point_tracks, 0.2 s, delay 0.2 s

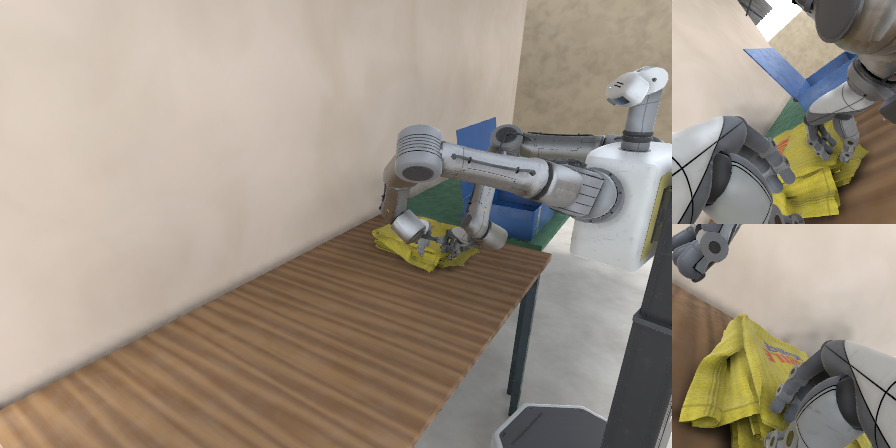R 406 105 1580, -15 69 71, -36 -71 61, 17, tips 16 34 135, 25 67 136, 6 67 135, -12 66 132. L 291 78 1451, 17 70 70, -30 71 -64, 30, tips 15 -28 134, 25 -74 135, 6 -74 136, -12 -74 131. Base. Camera 741, -2 -93 -36
0: (458.7, 229.5, 1.495)
1: (449.8, 255.8, 1.569)
2: (444.5, 248.2, 1.591)
3: (0.016, 0.034, 0.135)
4: (0.025, 0.067, 0.136)
5: (0.006, 0.067, 0.135)
6: (-0.012, 0.066, 0.132)
10: (421.4, 221.3, 1.367)
11: (421.2, 252.2, 1.435)
12: (423.7, 241.1, 1.467)
13: (0.015, -0.028, 0.134)
14: (0.025, -0.074, 0.135)
15: (0.006, -0.074, 0.136)
16: (-0.012, -0.074, 0.131)
base: (0.000, 0.000, 0.000)

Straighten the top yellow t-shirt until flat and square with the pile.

0: (459.0, 230.9, 1.494)
1: (447.2, 253.1, 1.580)
2: (444.6, 248.7, 1.591)
3: (0.017, 0.045, 0.134)
4: (0.025, 0.058, 0.136)
5: (0.006, 0.058, 0.135)
6: (-0.012, 0.056, 0.132)
10: (421.3, 221.3, 1.368)
11: (421.1, 252.2, 1.436)
12: (423.7, 241.0, 1.467)
13: (0.014, -0.027, 0.134)
15: (0.006, -0.073, 0.135)
